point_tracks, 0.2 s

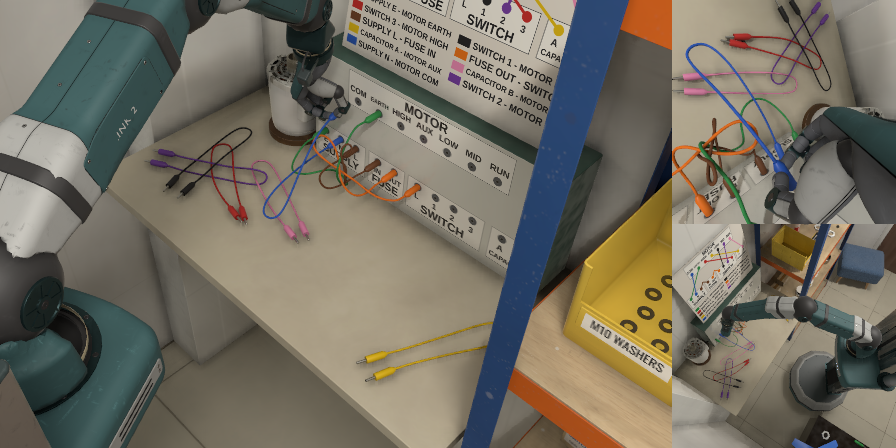R 4 -183 1252, 63 59 51, -65 4 76, 0, tips 17 35 106, 19 56 107, 7 45 63. Base. Camera 1717, 1 -72 -70
0: (291.7, 68.5, 1.191)
1: (341.4, 115.9, 1.245)
2: (333.8, 117.6, 1.260)
3: (0.017, 0.035, 0.106)
4: (0.019, 0.056, 0.107)
5: (0.007, 0.045, 0.063)
base: (0.000, 0.000, 0.000)

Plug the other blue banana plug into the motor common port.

0: (297.4, 66.9, 1.198)
1: (346.5, 114.0, 1.252)
2: (338.9, 115.7, 1.267)
3: (0.020, 0.054, 0.094)
4: (0.023, 0.039, 0.096)
5: (0.007, 0.044, 0.063)
